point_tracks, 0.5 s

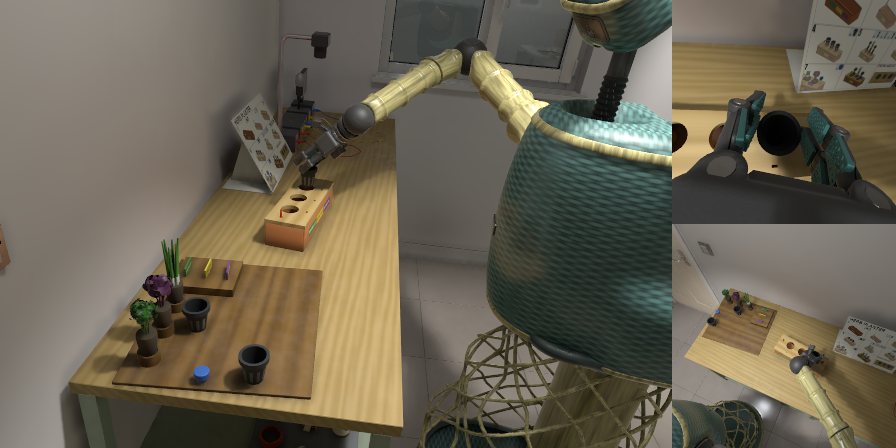R -90 -196 1548, -67 44 60, 47 -38 80, 57. Base. Camera 735, 8 -88 -47
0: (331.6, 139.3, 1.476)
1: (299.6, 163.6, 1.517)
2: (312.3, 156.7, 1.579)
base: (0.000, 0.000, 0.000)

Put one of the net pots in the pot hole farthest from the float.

0: (329.5, 152.0, 1.495)
1: (298.0, 175.6, 1.537)
2: (310.4, 168.4, 1.598)
